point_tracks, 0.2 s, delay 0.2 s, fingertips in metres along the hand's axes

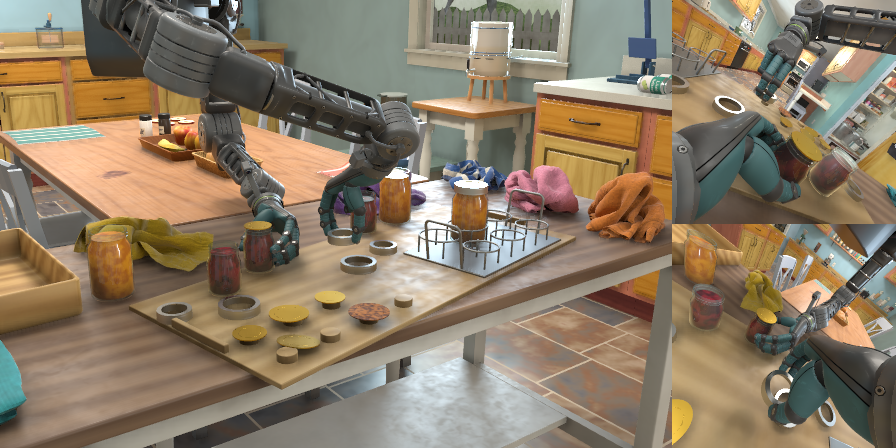R 14 14 1296, 0 95 30, -66 -22 72, 49, tips 15 16 124, 24 81 126, 6 80 125, -10 43 56. L -141 45 1350, -39 60 -70, -90 -12 41, 52, tips 15 -12 124, 21 -79 126, 4 -79 126, -13 -78 122. Base. Camera 496, 1 -95 -30
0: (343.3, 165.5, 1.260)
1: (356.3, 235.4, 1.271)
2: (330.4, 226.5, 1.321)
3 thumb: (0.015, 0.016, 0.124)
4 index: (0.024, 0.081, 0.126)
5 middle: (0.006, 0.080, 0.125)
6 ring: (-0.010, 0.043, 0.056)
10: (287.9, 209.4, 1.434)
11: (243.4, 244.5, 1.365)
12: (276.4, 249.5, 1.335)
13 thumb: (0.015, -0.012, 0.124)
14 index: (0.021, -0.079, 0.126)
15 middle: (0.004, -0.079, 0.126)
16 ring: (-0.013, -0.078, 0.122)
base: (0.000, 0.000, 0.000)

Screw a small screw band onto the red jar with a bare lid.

0: (298.3, 144.5, 1.268)
1: (313.6, 210.7, 1.301)
2: (283.7, 209.6, 1.306)
3 thumb: (0.017, 0.040, 0.119)
4 index: (0.023, 0.068, 0.124)
5 middle: (0.006, 0.069, 0.123)
6 ring: (-0.010, 0.042, 0.056)
10: (288.2, 209.5, 1.435)
11: (247.2, 245.0, 1.362)
12: (273.2, 249.0, 1.339)
13 thumb: (0.017, -0.051, 0.113)
14 index: (0.020, -0.057, 0.121)
15 middle: (0.004, -0.067, 0.123)
16 ring: (-0.012, -0.073, 0.121)
